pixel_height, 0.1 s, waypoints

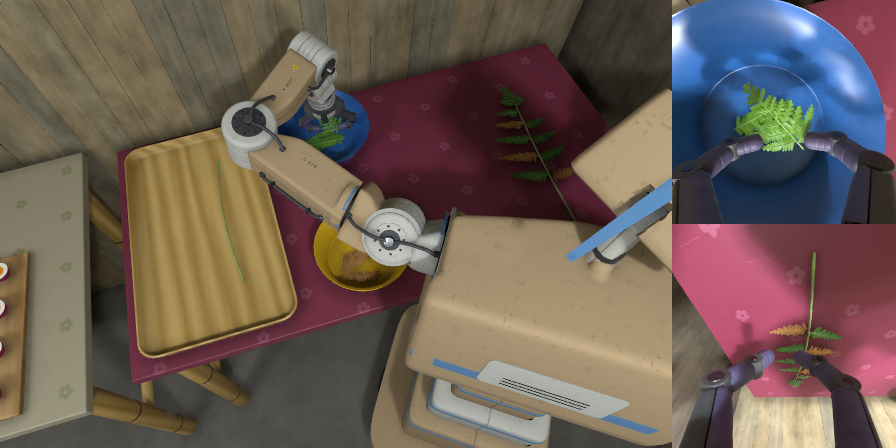R 522 818 578, -8 91 41, -98 0 -18, 20, tips 0 -19 146, 0 18 147. L -66 890 760, 5 97 25, 100 -6 3, 40, tips 0 28 130, 0 -28 130. Base. Camera 949, -5 88 48, 100 6 0

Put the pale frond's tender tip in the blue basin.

R604162131500500501501i500500500 L328134039500500500485t500497499i500505498 B500500500
